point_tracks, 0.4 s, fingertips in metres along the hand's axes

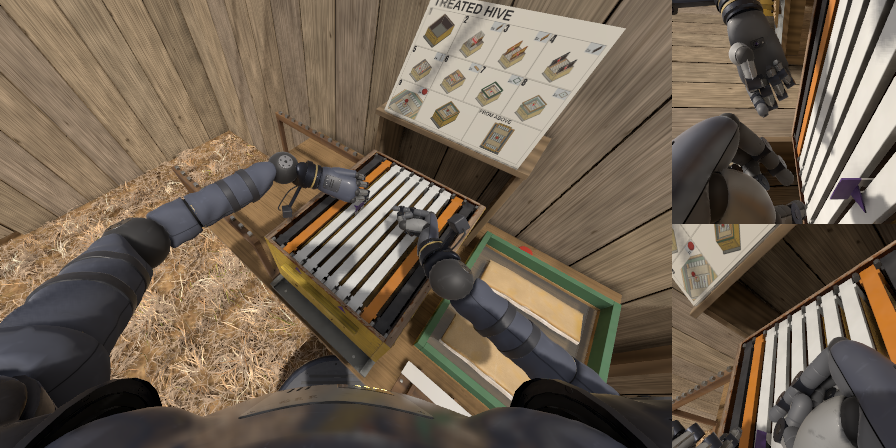R 152 -35 604, -68 -43 59, 73 -37 58, 0, tips 21 44 80, 17 48 124, 6 44 75, -10 40 66, -23 39 60. L 68 -82 663, 59 -3 80, -75 -38 54, 6, tips 15 -31 125, 16 -62 125, 6 -43 74, -10 -40 66, -21 -39 60. Base. Head 0 54. Camera 807, 0 -58 -81
0: (440.6, 230.7, 0.533)
1: (393.2, 210.4, 0.598)
2: (397.9, 207.7, 0.610)
3 thumb: (0.021, 0.044, 0.080)
4 index: (0.017, 0.048, 0.124)
5 middle: (0.006, 0.044, 0.075)
6 ring: (-0.010, 0.040, 0.066)
7 little: (-0.023, 0.039, 0.060)
10: (333.5, 189.6, 0.566)
11: (355.9, 191.7, 0.670)
12: (363.6, 194.6, 0.656)
13 thumb: (0.015, -0.031, 0.125)
14 index: (0.016, -0.062, 0.125)
15 middle: (0.006, -0.043, 0.074)
16 ring: (-0.010, -0.040, 0.066)
17 little: (-0.021, -0.039, 0.060)
base: (0.000, 0.000, 0.000)
head: (0.001, 0.948)

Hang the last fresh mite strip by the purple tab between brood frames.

0: (440.6, 230.7, 0.533)
1: (393.2, 210.4, 0.598)
2: (397.8, 207.7, 0.610)
4 index: (0.017, 0.049, 0.125)
5 middle: (0.006, 0.043, 0.075)
7 little: (-0.023, 0.039, 0.061)
10: (333.6, 186.6, 0.559)
11: (356.3, 189.2, 0.662)
12: (364.0, 192.1, 0.648)
14 index: (0.015, -0.061, 0.125)
